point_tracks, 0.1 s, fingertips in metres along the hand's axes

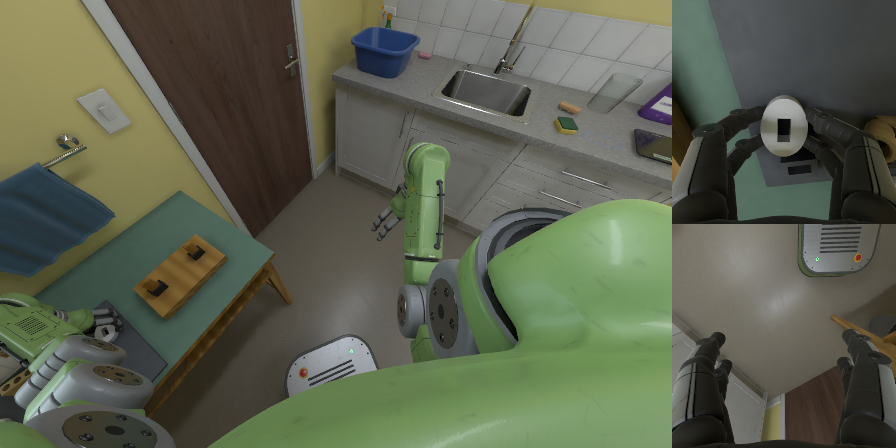R 195 5 698, 0 55 84, -93 30 -20, 126, tips 18 -74 147, 18 74 147, -18 74 147, -18 -74 147. L -728 340 706, 0 55 83, -68 61 -40, 41, tips 19 28 146, 18 -28 146, -18 -29 146, -18 29 146. Base. Camera 805, 0 -55 -84
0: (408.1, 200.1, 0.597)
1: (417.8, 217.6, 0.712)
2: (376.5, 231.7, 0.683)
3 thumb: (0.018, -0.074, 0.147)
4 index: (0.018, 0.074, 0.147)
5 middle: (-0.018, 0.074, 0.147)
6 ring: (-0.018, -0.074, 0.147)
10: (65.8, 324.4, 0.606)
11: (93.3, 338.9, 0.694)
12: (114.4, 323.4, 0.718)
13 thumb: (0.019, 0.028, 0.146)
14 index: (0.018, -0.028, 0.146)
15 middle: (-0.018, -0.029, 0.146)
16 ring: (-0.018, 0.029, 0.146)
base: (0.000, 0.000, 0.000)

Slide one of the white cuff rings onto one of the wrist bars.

0: (408.2, 200.2, 0.597)
1: (417.8, 217.6, 0.712)
2: (376.5, 231.7, 0.683)
10: (55.9, 321.9, 0.583)
11: (88.4, 335.1, 0.674)
12: (105.0, 323.2, 0.693)
13 thumb: (0.019, 0.009, 0.139)
14 index: (0.018, 0.001, 0.135)
15 middle: (-0.018, 0.001, 0.135)
16 ring: (-0.018, -0.001, 0.135)
